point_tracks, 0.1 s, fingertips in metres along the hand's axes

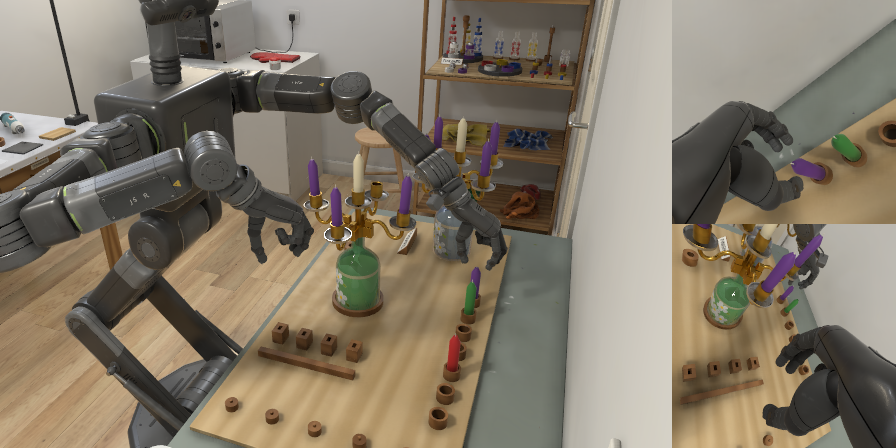R -98 47 1000, 1 88 48, 88 -24 42, 46, tips 15 16 124, 24 77 126, 6 77 126, -10 41 66, -21 39 60. L 309 79 1268, 2 88 48, -93 -15 32, 38, tips 15 -20 124, 23 -73 126, 6 -73 125, -10 -40 66, -21 -39 59. Base. Camera 1571, -2 -88 -48
0: (273.9, 187.0, 0.943)
1: (260.6, 255.1, 0.987)
2: (295.4, 245.2, 1.014)
3 thumb: (0.015, 0.016, 0.124)
4 index: (0.024, 0.077, 0.126)
5 middle: (0.006, 0.077, 0.126)
6 ring: (-0.010, 0.041, 0.066)
7 little: (-0.021, 0.039, 0.060)
10: (482.0, 210.6, 1.210)
11: (463.2, 257.0, 1.277)
12: (490.0, 261.6, 1.258)
13 thumb: (0.015, -0.020, 0.124)
14 index: (0.023, -0.073, 0.126)
15 middle: (0.006, -0.073, 0.125)
16 ring: (-0.010, -0.040, 0.066)
17 little: (-0.021, -0.039, 0.059)
base: (0.000, 0.000, 0.000)

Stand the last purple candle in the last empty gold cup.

0: (274.2, 186.3, 0.944)
1: (260.9, 254.3, 0.987)
2: (295.6, 244.5, 1.015)
4 index: (0.024, 0.077, 0.125)
5 middle: (0.006, 0.076, 0.126)
10: (482.3, 210.6, 1.211)
11: (463.4, 257.0, 1.278)
12: (490.3, 261.6, 1.259)
16 ring: (-0.010, -0.040, 0.065)
17 little: (-0.021, -0.039, 0.060)
